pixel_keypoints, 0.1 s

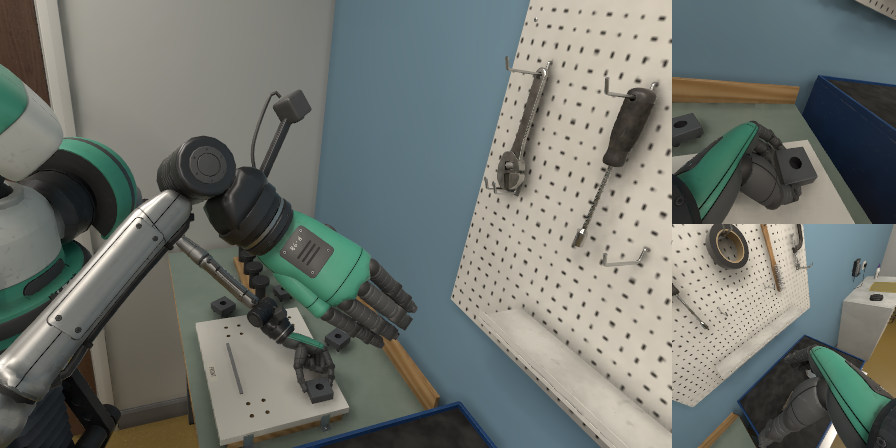R 30 64 511, 32 36 87, 75 46 -47, 96, tips 15 -12 123, 21 106 124, 4 106 125, -13 107 122, -28 104 102. L -44 389 1110, 20 93 -32, -92 6 -39, 32, tips 16 -14 124, 15 -77 125, 6 -45 63, -10 -43 56, -22 -42 51. Base. Camera 852, 11 -89 -44

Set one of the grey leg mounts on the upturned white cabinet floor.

R490534501 L471662500473739502487734497t500488499i501512498m500500500r500501500l500500500 B500500500
